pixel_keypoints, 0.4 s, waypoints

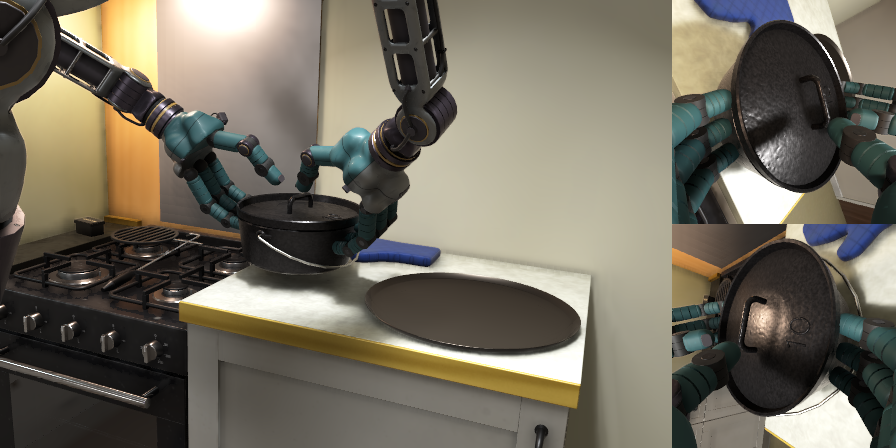R -15 -32 1280, -45 40 80, 66 75 0, 115, tips 0 -68 232, 37 70 235, 0 75 234, -37 71 235. L -166 -66 1375, 78 62 6, 47 -52 -71, 115, tips 0 68 232, 37 -69 234, 0 -75 235, -37 -71 234. Camera 432, 4 -97 -23

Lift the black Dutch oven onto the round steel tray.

R510426510461426505497493514t500500500i500477498m500447492r500471497 L386398488442420486425470479t500501500i500521498m500555491r500530498
